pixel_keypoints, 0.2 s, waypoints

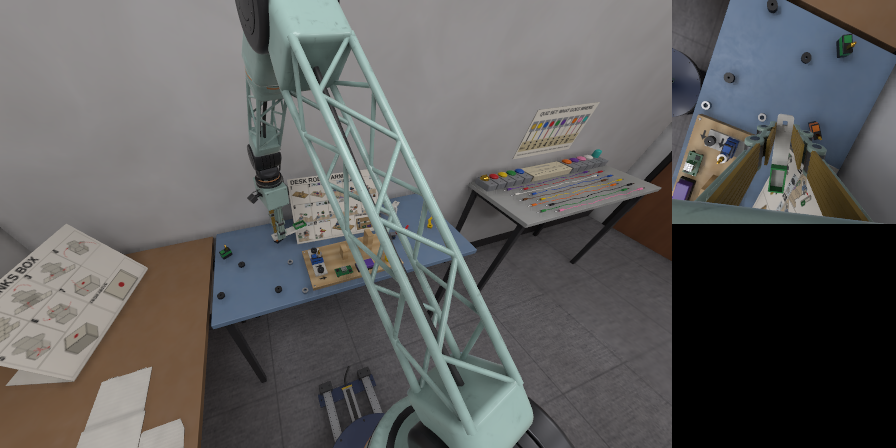R -235 30 996, -2 74 67, -55 -57 61, 30. Base. Camera 826, 0 -75 -66

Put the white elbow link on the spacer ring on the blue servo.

R465482472468519481466514465 B500500500
